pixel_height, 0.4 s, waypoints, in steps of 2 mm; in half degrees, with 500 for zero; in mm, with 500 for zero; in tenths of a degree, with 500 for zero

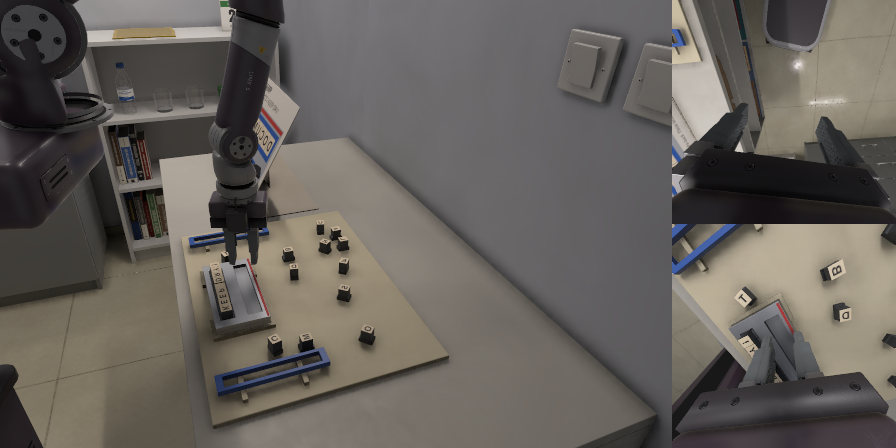R -162 489 704, -1 100 0, 100 1 6, 28. L -555 350 865, 0 100 0, -100 0 -9, 94. Base. Camera 1381, 1 51 86, 100 -2 0

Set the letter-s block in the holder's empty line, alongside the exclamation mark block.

R330266445499544499500 L051147516500500500500 B500500500
